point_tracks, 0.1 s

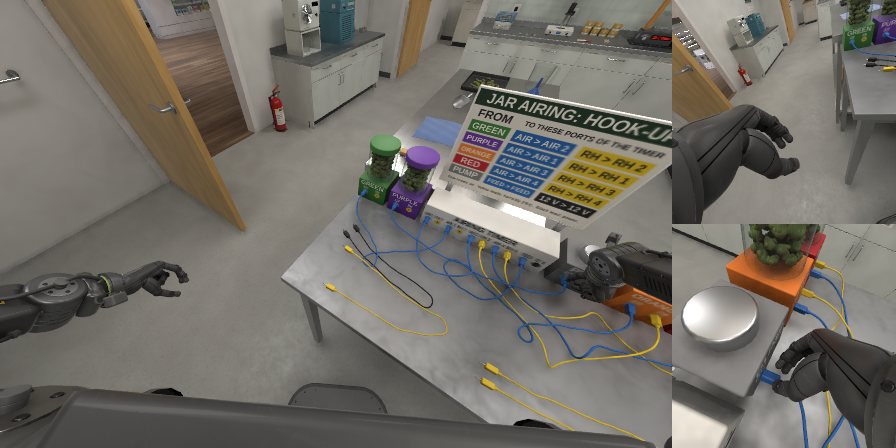R 672 163 633, -3 18 98, 76 65 -10, 14, tips 9 27 104, 18 53 105, 5 53 106, -9 35 47, -18 35 43. L -380 150 543, 38 59 72, 2 77 -64, 21, tips 12 -22 105, 20 -56 106, 5 -56 105, -8 -34 56, -18 -33 50. Base. Head 4 50. Camera 653, 0 -64 -77
0: (628.8, 284.5, 0.515)
1: (567.7, 276.9, 0.634)
2: (577.9, 284.9, 0.631)
3: (0.009, 0.027, 0.104)
4: (0.018, 0.053, 0.105)
5: (0.005, 0.053, 0.106)
6: (-0.009, 0.035, 0.047)
7: (-0.018, 0.035, 0.043)
10: (126.5, 262.1, 0.457)
11: (174.4, 293.2, 0.530)
12: (181.6, 277.2, 0.556)
13: (0.012, -0.022, 0.105)
14: (0.020, -0.056, 0.106)
15: (0.005, -0.056, 0.105)
16: (-0.008, -0.034, 0.056)
17: (-0.018, -0.033, 0.050)
base: (0.000, 0.000, 0.000)
head: (0.068, 0.873)

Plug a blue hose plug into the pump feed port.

0: (653.1, 288.7, 0.456)
1: (578.7, 278.8, 0.575)
2: (593.1, 289.5, 0.572)
3: (0.010, 0.022, 0.104)
4: (0.019, 0.057, 0.105)
5: (0.005, 0.057, 0.105)
6: (-0.009, 0.034, 0.050)
7: (-0.018, 0.034, 0.046)
10: (125.6, 262.7, 0.456)
11: (173.8, 293.7, 0.528)
12: (181.1, 277.6, 0.555)
14: (0.019, -0.056, 0.106)
16: (-0.008, -0.034, 0.055)
17: (-0.017, -0.033, 0.049)
